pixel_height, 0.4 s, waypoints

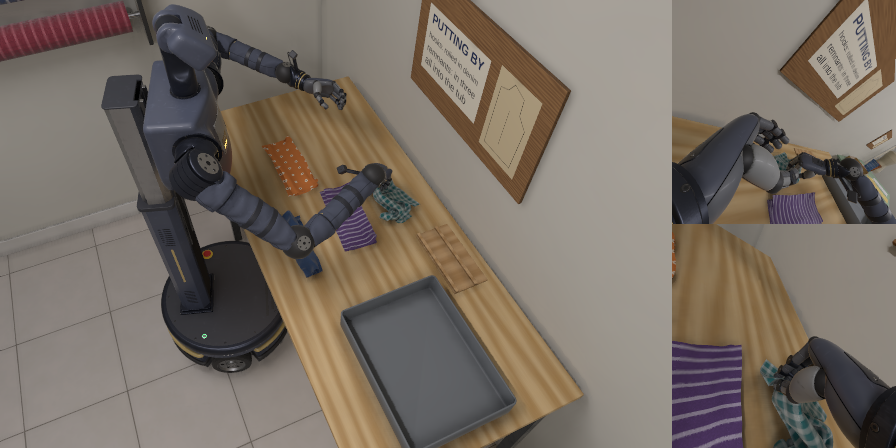R 140 1358 1205, 2 100 8, 27 -8 96, 0, tips 16 39 125, 21 51 126, 4 49 126, -13 47 122, -27 49 109. L 4 1173 1412, 35 15 -92, -93 0 -36, 40, tips 15 -19 124, 21 -74 125, 4 -74 125, -13 -75 122, -28 -77 109. Base. Camera 1414, 1 79 61, 100 -1 0

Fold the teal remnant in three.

R374177101507508495500t504536481i497478489m501489494r500500500l500500500 L332103240500500500499t500500500i500500500m500500500r500500500l500500500 B500500500
